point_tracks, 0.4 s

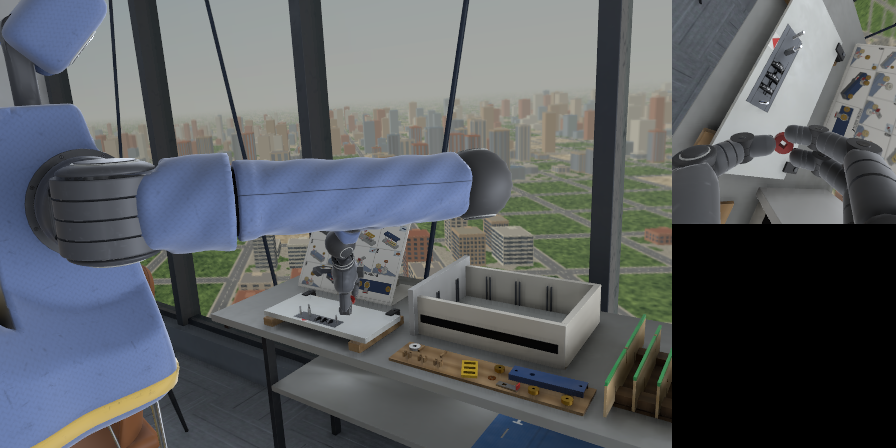R 38 214 1527, 10 64 76, 12 -77 63, 12, tips 0 -21 159, 15 10 160, -15 18 161. Base. Camera 684, -8 -97 -23
0: (344.5, 274.4, 1.435)
1: (347.7, 302.9, 1.517)
2: (348.9, 293.2, 1.537)
3: (0.000, -0.021, 0.159)
4: (0.015, 0.010, 0.160)
5: (-0.015, 0.018, 0.161)
base: (0.000, 0.000, 0.000)

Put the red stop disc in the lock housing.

0: (321.9, 265.9, 1.508)
1: (325.2, 300.5, 1.565)
2: (325.6, 296.0, 1.581)
3: (0.000, -0.015, 0.156)
4: (0.015, 0.008, 0.159)
5: (-0.015, 0.010, 0.156)
